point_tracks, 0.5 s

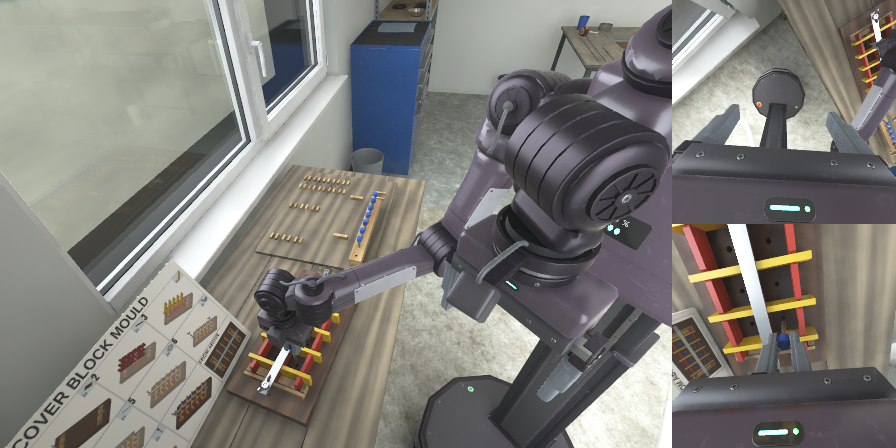R -100 281 802, 6 74 67, 89 27 -38, 14. L 164 116 359, 6 75 66, -55 -53 65, 110. Base. Camera 854, -5 -75 -66
0: (282.8, 316.1, 0.722)
1: (284.9, 342.8, 0.809)
2: (297.5, 348.8, 0.796)
10: (532.2, 256.7, 0.279)
11: (447.1, 294.3, 0.401)
12: (555.3, 390.2, 0.317)
base: (0.000, 0.000, 0.000)

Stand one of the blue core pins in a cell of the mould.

0: (284.1, 319.3, 0.732)
1: (288.4, 346.7, 0.815)
2: (295.6, 350.1, 0.808)
10: (532.2, 256.2, 0.279)
11: (447.2, 293.9, 0.401)
12: (555.3, 389.6, 0.317)
